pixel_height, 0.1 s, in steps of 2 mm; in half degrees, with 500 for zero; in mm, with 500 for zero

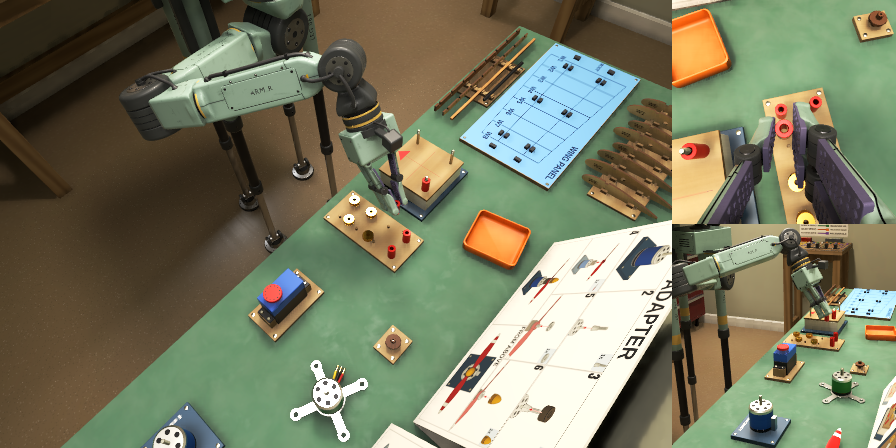R 50 683 472, 31 83 -46, -83 0 -56, 14. Camera 1648, -7 85 53, 100 8 0

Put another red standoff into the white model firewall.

R404176501500488500497
